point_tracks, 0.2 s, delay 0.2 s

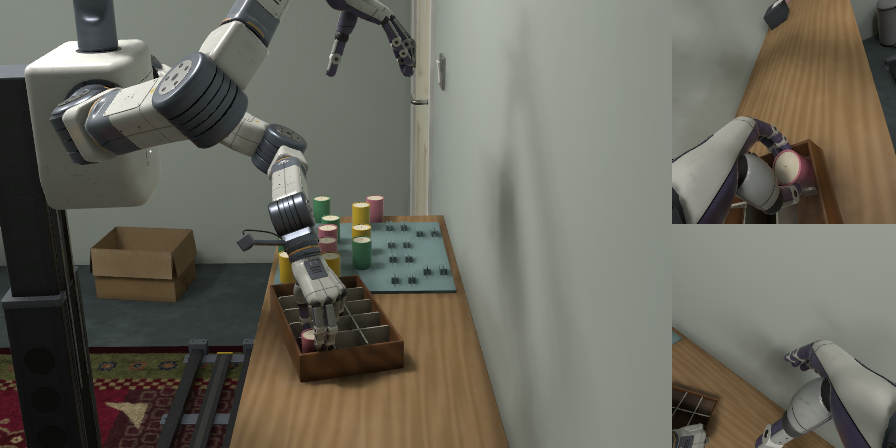R 52 -246 1354, 2 94 34, 100 -4 5, 96, tips 15 -12 123, 21 106 124, 4 106 125, -13 107 122, -28 104 102. L -37 199 1535, 3 94 34, -49 -29 83, 39, tips 15 -18 124, 24 -73 125, 7 -72 125, -10 -42 56, -22 -42 51. Base. Camera 786, -2 -94 -34
0: (367.2, -11.6, 1.313)
1: (331.1, 68.2, 1.352)
2: (404.4, 65.9, 1.357)
3: (0.015, -0.012, 0.123)
4: (0.021, 0.106, 0.124)
5: (0.004, 0.106, 0.125)
6: (-0.013, 0.107, 0.122)
7: (-0.028, 0.104, 0.102)
10: (311.6, 272.6, 1.494)
11: (306.5, 327.9, 1.560)
12: (322.0, 341.0, 1.511)
13: (0.015, -0.018, 0.124)
14: (0.024, -0.073, 0.125)
15: (0.007, -0.072, 0.125)
16: (-0.010, -0.042, 0.056)
17: (-0.022, -0.042, 0.051)
base: (0.000, 0.000, 0.000)

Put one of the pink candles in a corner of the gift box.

0: (367.2, -11.7, 1.313)
1: (331.1, 68.1, 1.352)
2: (404.4, 65.8, 1.357)
10: (311.7, 270.6, 1.493)
11: (305.4, 324.9, 1.563)
12: (323.4, 340.3, 1.505)
13: (0.015, -0.011, 0.124)
14: (0.024, -0.081, 0.125)
15: (0.007, -0.081, 0.125)
16: (-0.011, -0.042, 0.057)
